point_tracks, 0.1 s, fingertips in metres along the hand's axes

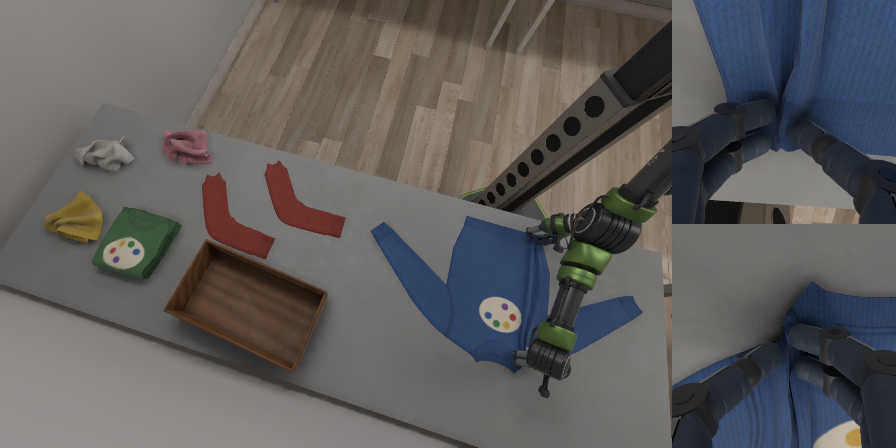R 575 419 955, -1 34 94, -96 -27 9, 5, tips 0 -10 146, 12 12 147, -12 13 146. L 694 48 1089, -1 34 94, -96 -27 8, 10, tips 0 13 146, 12 -14 147, -12 -16 147. Base. Camera 1835, 1 -34 -94
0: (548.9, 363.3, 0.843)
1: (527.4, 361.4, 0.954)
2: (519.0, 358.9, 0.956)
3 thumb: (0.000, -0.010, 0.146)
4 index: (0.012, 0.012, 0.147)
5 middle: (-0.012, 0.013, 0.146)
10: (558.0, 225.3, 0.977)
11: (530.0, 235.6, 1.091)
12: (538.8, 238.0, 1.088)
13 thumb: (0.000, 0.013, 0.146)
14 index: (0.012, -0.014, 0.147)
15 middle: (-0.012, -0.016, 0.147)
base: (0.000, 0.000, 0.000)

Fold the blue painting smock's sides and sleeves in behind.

0: (548.4, 363.1, 0.845)
1: (526.2, 360.8, 0.957)
2: (519.6, 358.8, 0.958)
3 thumb: (0.000, -0.004, 0.146)
4 index: (0.012, 0.007, 0.147)
5 middle: (-0.012, 0.009, 0.146)
10: (557.8, 225.3, 0.979)
11: (531.3, 236.0, 1.092)
12: (537.3, 237.6, 1.091)
13 thumb: (0.000, 0.007, 0.146)
14 index: (0.012, -0.009, 0.147)
15 middle: (-0.012, -0.010, 0.147)
